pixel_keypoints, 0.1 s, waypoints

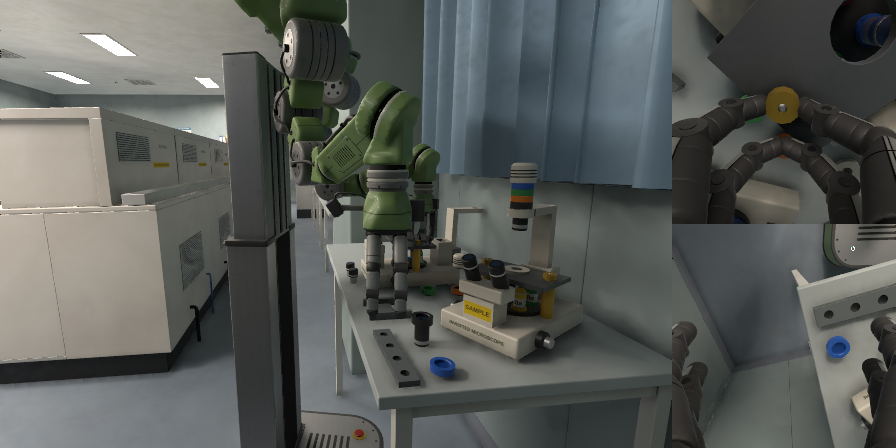R 77 97 538, 1 98 17, 14 -17 97, 126, tips 18 -74 147, 18 74 147, -18 74 147, -18 -74 147. L 270 53 1101, 2 99 16, 62 -14 77, 17, tips 17 15 145, 18 -18 146, -18 -5 145, -18 3 145. Base. Camera 1195, -2 -99 -17

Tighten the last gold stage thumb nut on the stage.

R549477499548621499549571499 L584467495586523488581524503t500460471i500554453m500550448r500449445 B499500500
